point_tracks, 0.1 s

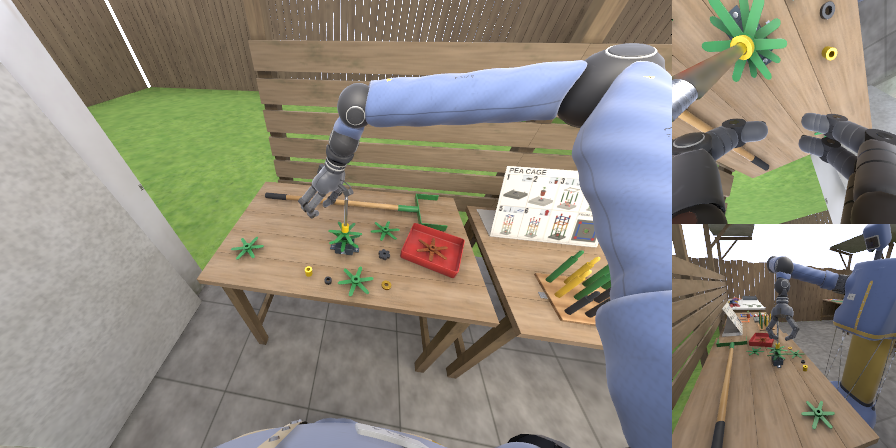R -58 -52 770, -30 61 73, -68 40 -61, 38, tips 0 -31 159, 15 30 160, -15 29 160. Base. Head 1 43. Camera 683, 0 -73 -69
0: (327.7, 181.7, 0.682)
1: (324.0, 204.8, 0.788)
2: (311.8, 210.8, 0.752)
3: (0.000, -0.031, 0.159)
4: (0.015, 0.030, 0.160)
5: (-0.015, 0.029, 0.160)
base: (0.000, 0.000, 0.000)
head: (0.022, 0.750)

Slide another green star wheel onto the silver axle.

0: (309.0, 186.5, 0.684)
1: (308.0, 208.8, 0.789)
2: (295.2, 215.3, 0.754)
4: (0.015, 0.029, 0.160)
head: (0.020, 0.751)
